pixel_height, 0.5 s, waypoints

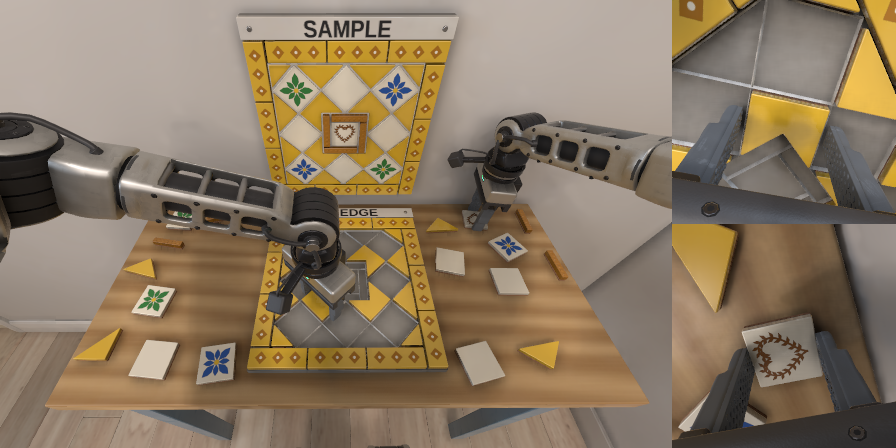R 315 484 445, 0 100 0, 15 0 99, 48. L -27 472 237, 0 100 0, -71 0 71, 62. Base. Head -1 49. Camera 502, 0 75 66, 100 0 0

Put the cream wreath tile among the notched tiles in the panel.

R468209059500453500490 L292296059500500500500 B500500500 E500500
